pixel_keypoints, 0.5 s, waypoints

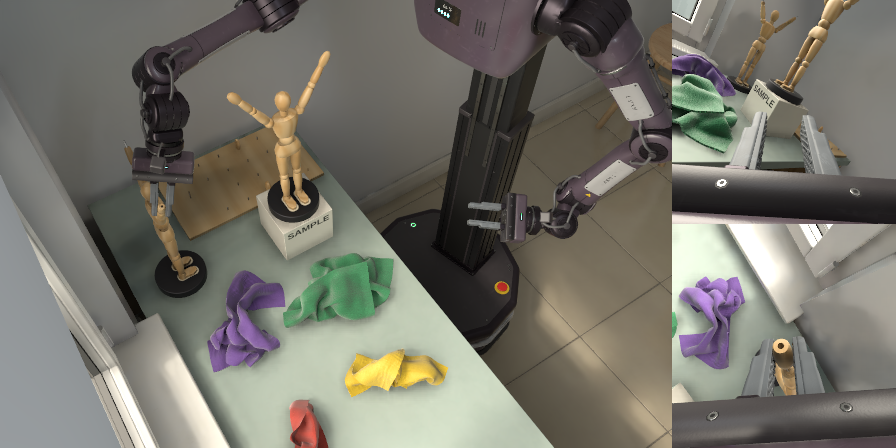R -342 -30 1336, -17 84 52, -97 -6 -23, 15. L 323 -23 1600, -99 -10 -5, 9 -98 17, 30. Base. Camera 2207, -2 -58 -82

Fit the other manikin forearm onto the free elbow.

R328400522332480520318478521 L685492500636468500635499500 B500500500
